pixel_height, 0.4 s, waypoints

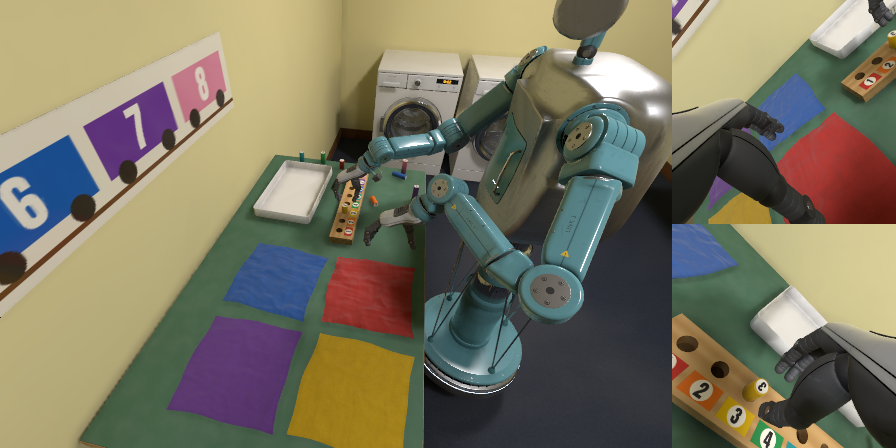R 44 729 976, 0 100 0, -98 0 20, 38, tips 15 20 125, 22 73 125, 4 73 125. L 151 625 639, 0 100 0, 98 0 -20, 96, tips 15 12 123, 21 -106 124, 4 -106 125. Base. Camera 818, 0 66 75, 100 -1 0

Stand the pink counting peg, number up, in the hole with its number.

R372177099500500500499t500500500i500500500m500500500 L390241193 B500500500
